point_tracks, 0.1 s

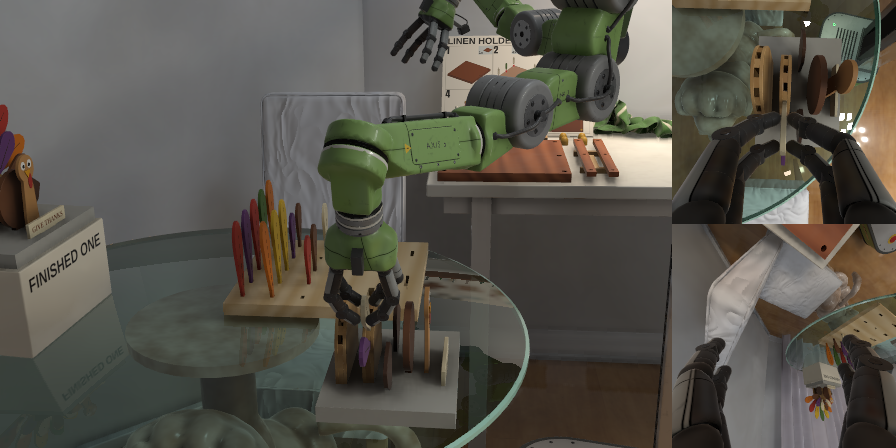R 188 -394 2129, -49 87 6, 40 28 -87, 126, tips 18 -74 147, 18 74 147, -18 74 147, -18 -74 147. L 39 113 1213, 7 77 64, 99 3 -14, 6, tips 19 10 146, 18 -12 147, -18 -12 146, -18 10 146. Base. Camera 651, -3 -95 -32
0: (438.7, 12.7, 2.122)
1: (399.6, 53.8, 2.193)
2: (428.9, 61.1, 2.066)
3: (0.018, -0.074, 0.147)
4: (0.018, 0.074, 0.147)
5: (-0.018, 0.074, 0.147)
6: (-0.018, -0.074, 0.147)
10: (359.8, 239.0, 1.137)
11: (373.6, 306.5, 1.211)
12: (354.6, 305.7, 1.215)
13: (0.019, 0.010, 0.146)
14: (0.018, -0.012, 0.147)
15: (-0.018, -0.012, 0.146)
16: (-0.018, 0.010, 0.146)
base: (0.000, 0.000, 0.000)

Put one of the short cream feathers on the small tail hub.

0: (438.7, 12.7, 2.123)
1: (399.6, 53.8, 2.193)
2: (428.9, 61.1, 2.066)
10: (359.7, 238.3, 1.135)
11: (377.9, 306.1, 1.209)
12: (350.1, 304.9, 1.214)
13: (0.019, 0.017, 0.146)
14: (0.018, -0.017, 0.147)
15: (-0.018, -0.017, 0.146)
16: (-0.018, 0.017, 0.146)
